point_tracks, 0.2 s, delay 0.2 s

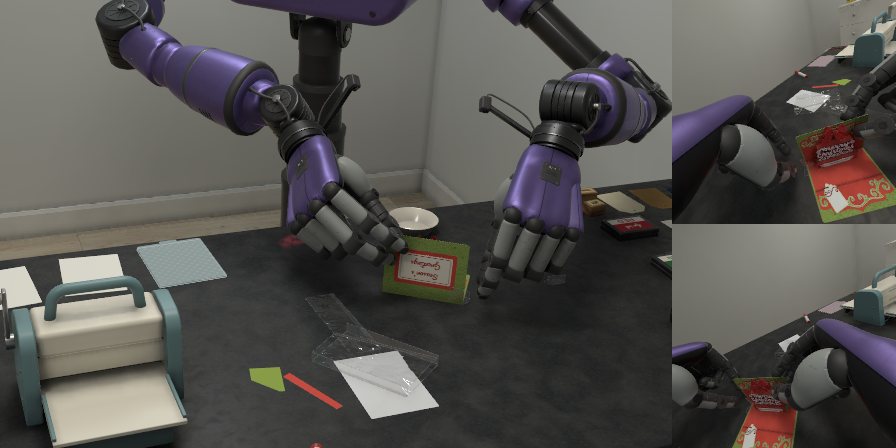R 96 34 1746, 73 68 -1, -32 32 -89, 8, tips 27 64 217, 41 98 220, 11 99 219, -17 70 116, -38 68 105. L 253 94 1731, -37 87 34, 9 -33 94, 4, tips 26 -60 217, 28 -105 220, 11 -76 130, -17 -71 116, -37 -69 104. Camera 875, 6 -90 -43
0: (339.8, 194.4, 1.747)
1: (394.0, 240.1, 1.759)
2: (389.5, 245.9, 1.733)
3: (0.027, 0.064, 0.217)
4: (0.041, 0.098, 0.220)
5: (0.011, 0.099, 0.219)
6: (-0.017, 0.070, 0.116)
7: (-0.038, 0.068, 0.105)
10: (516.9, 216.5, 1.691)
11: (486.0, 276.2, 1.743)
12: (486.7, 281.7, 1.720)
13: (0.026, -0.060, 0.217)
14: (0.028, -0.105, 0.220)
15: (0.011, -0.076, 0.130)
16: (-0.017, -0.071, 0.116)
17: (-0.037, -0.069, 0.104)

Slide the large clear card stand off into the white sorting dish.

0: (340.1, 194.6, 1.748)
1: (393.6, 241.2, 1.755)
2: (390.4, 245.2, 1.737)
3: (0.026, 0.070, 0.217)
4: (0.041, 0.091, 0.220)
5: (0.011, 0.091, 0.219)
7: (-0.037, 0.068, 0.105)
10: (515.8, 220.6, 1.695)
11: (485.0, 280.1, 1.747)
12: (485.7, 285.6, 1.724)
14: (0.028, -0.104, 0.220)
15: (0.010, -0.076, 0.130)
17: (-0.037, -0.069, 0.103)
